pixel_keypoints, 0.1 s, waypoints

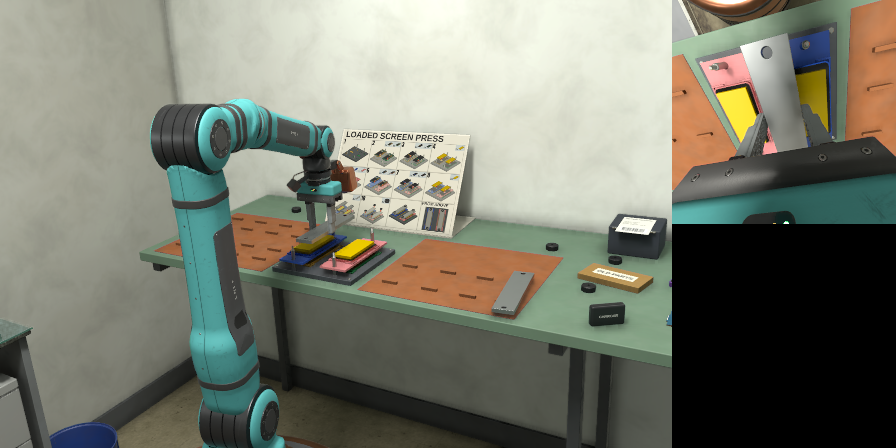R -36 8 1813, 8 95 31, -85 -10 51, 48. Base. Camera 683, -7 -95 -32

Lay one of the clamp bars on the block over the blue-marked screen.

R472438510484505511467501509 B500499500
